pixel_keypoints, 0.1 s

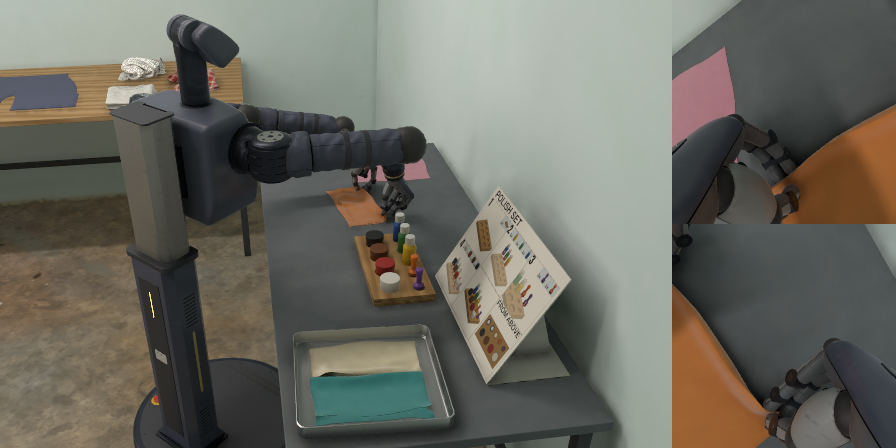R 159 -36 2134, -35 89 30, 73 6 68, 0, tips 17 34 123, 24 46 124, 6 43 124, -10 43 56, -22 42 51. L 80 -120 2295, -22 88 41, -91 -4 -40, 9, tips 16 -38 121, 23 -62 124, 6 -62 123, -9 -40 61, -21 -40 55. Base. Camera 1070, -1 -86 -50

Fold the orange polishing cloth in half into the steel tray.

R565429500t500517494i496492496m499494496r500500500l500500500 L530396498520445501526445499t500496500i500505500m500504499r500500498l500500498 B500500500
